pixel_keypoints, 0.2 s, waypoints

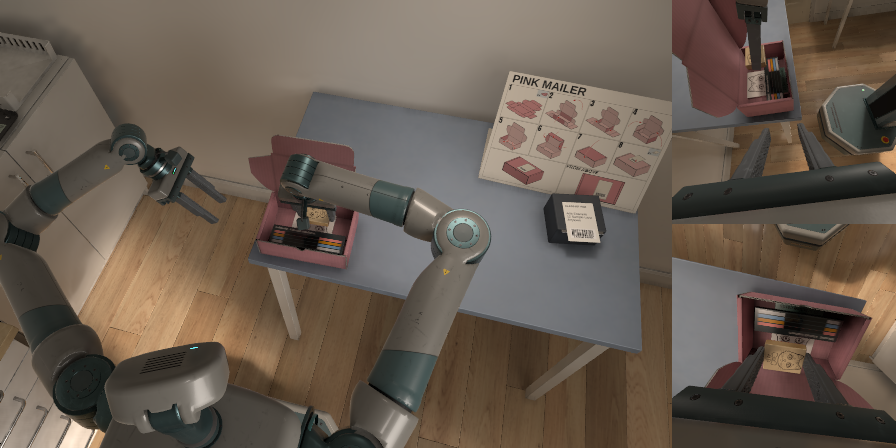R -49 -26 1292, 8 28 96, -98 -16 13, 69. L -295 -37 1272, 57 52 63, -22 84 -49, 50. Base. Camera 1207, -3 -51 -86

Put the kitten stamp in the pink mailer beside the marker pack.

R465451511487478511458471509 L343434500 B500500500
